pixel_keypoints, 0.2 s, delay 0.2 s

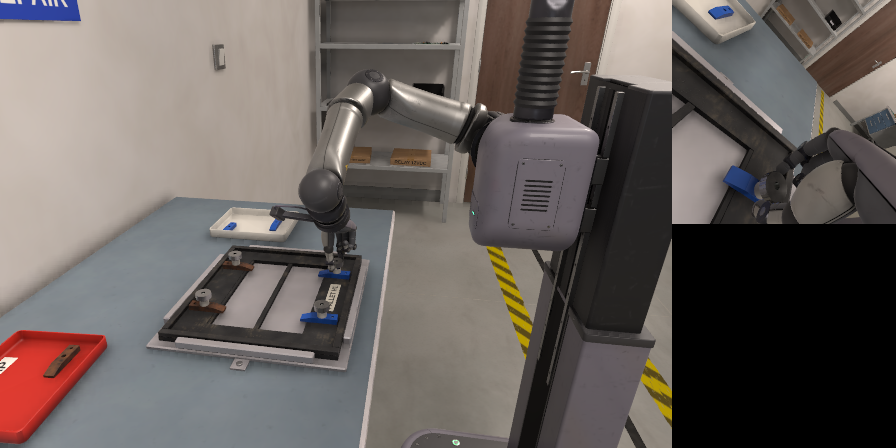R 0 72 883, -1 92 39, 39 -36 85, 19, tips 13 17 104, 12 62 105, 6 37 62, -8 34 55. Base. Camera 458, 0 -92 -40

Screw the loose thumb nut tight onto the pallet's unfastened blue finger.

R500468499506560499493547500t500500500i500500500m500500500r500499500
